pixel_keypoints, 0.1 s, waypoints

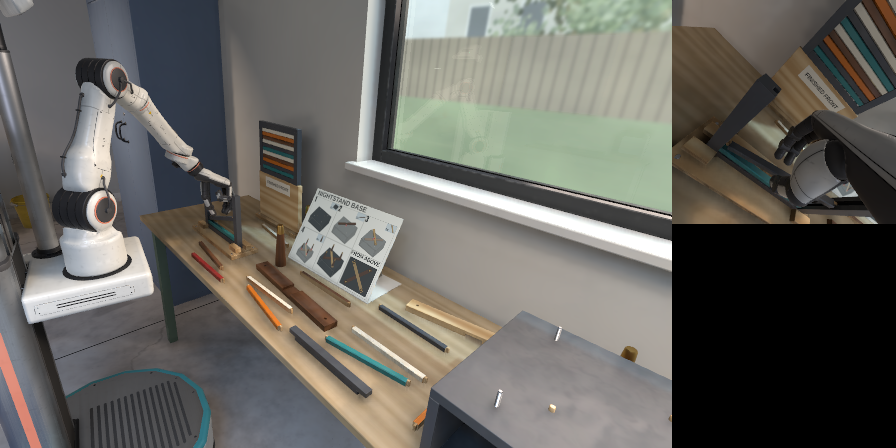R -494 -57 1573, 5 96 26, 75 -21 63, 28, tips 21 42 177, 34 91 178, 9 92 178, -14 58 90, -31 56 81. Base. Camera 1461, 5 -92 -38

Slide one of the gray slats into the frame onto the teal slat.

R377438504377482496389477500t500499500i500500500m500500500r500500503l501500502 B500499500
